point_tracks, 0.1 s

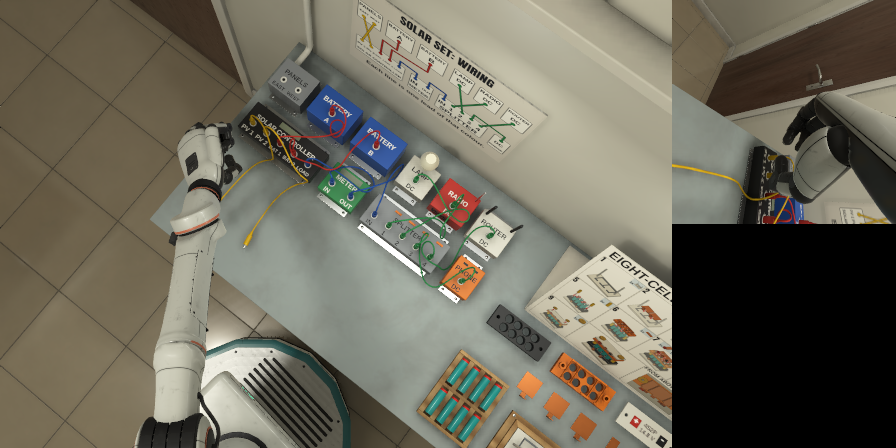R -244 -169 1330, 39 -28 88, -55 -84 -3, 10, tips 24 44 155, 25 89 157, 9 62 105, -14 57 94, -30 55 84. Base. Camera 1404, 1 -16 -99
0: (194.6, 157.6, 1.225)
1: (230.2, 153.4, 1.330)
2: (222.8, 142.2, 1.329)
3: (0.024, 0.044, 0.155)
4: (0.025, 0.089, 0.157)
5: (0.009, 0.062, 0.105)
6: (-0.014, 0.057, 0.094)
7: (-0.030, 0.055, 0.084)
base: (0.000, 0.000, 0.000)

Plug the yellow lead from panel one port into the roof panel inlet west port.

0: (199.4, 165.2, 1.220)
1: (227.7, 164.2, 1.334)
2: (219.8, 153.3, 1.333)
3: (0.025, 0.044, 0.155)
4: (0.025, 0.089, 0.156)
5: (0.008, 0.062, 0.105)
